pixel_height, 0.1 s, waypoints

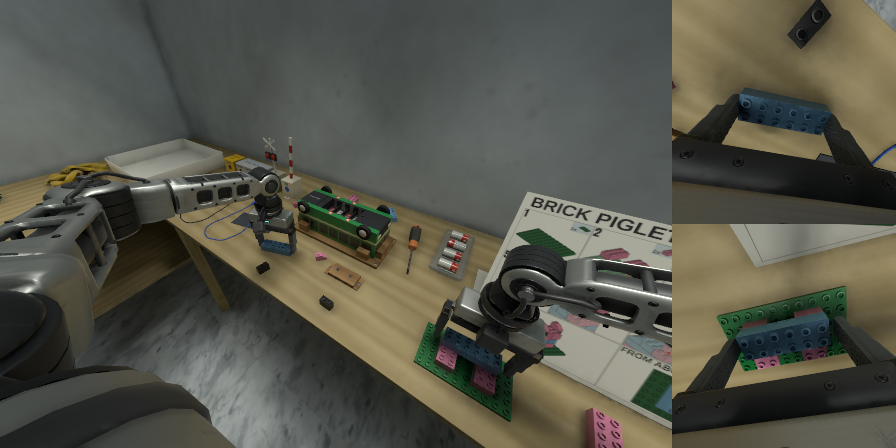R 252 436 189, 0 100 0, 83 0 -56, 110. L -176 460 493, 0 100 0, -96 0 28, 95. Base. Head 28 38. Camera 479, 0 61 79, 100 0 0

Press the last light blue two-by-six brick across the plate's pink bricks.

R471347043500500501500 L276244020500500499460 B499500500
